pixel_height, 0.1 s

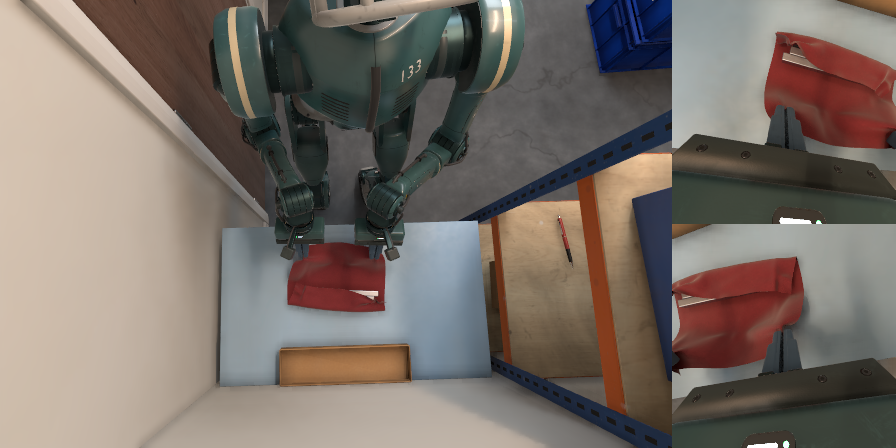R -76 961 85, 1 90 -43, -100 0 0, 2. L 103 961 80, -2 89 -45, -100 -1 1, 2. Base. Camera 1032, 1 99 16, 100 -1 0

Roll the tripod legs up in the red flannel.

R301264099492500500503 L375265100491500500503 B500500500
